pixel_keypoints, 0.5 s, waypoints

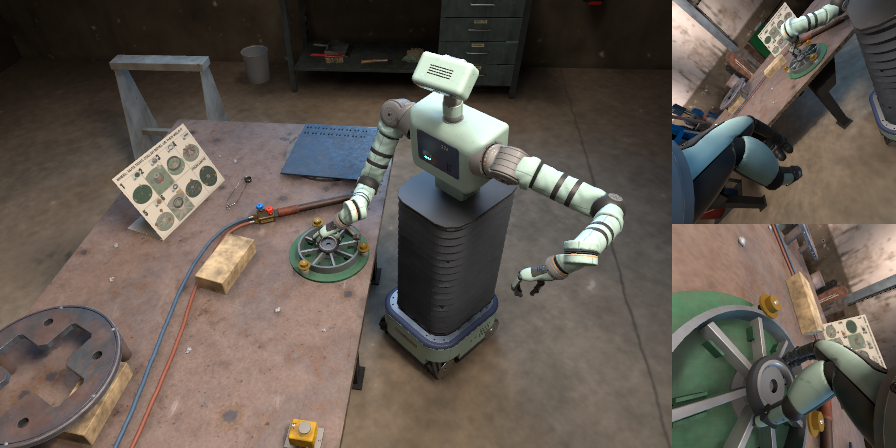R -27 68 1880, 2 54 84, -99 10 -3, 72, tips 13 -1 105, 20 83 106, 5 83 106. L 526 187 1415, 7 74 67, 98 8 -19, 19, tips 13 -24 104, 18 -56 106, 3 -55 105. Base. Camera 1361, -7 -74 -67

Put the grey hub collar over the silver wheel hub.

R489491512502524502481527503t501535497i498480501m501483499 L696555500696601500679598501t500501500m500500500 B500500500
